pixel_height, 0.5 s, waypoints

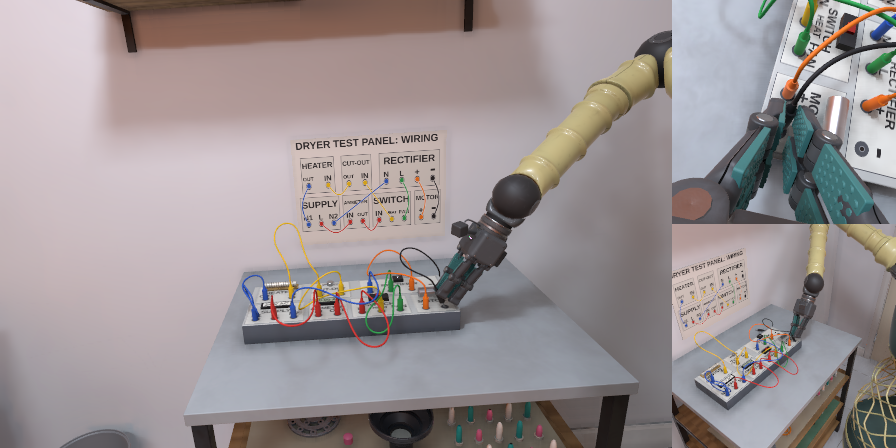R 211 418 819, -55 84 -2, -2 0 100, 10. Camera 499, -2 30 95, 100 6 0

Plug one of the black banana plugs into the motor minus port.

R453286087501500463495
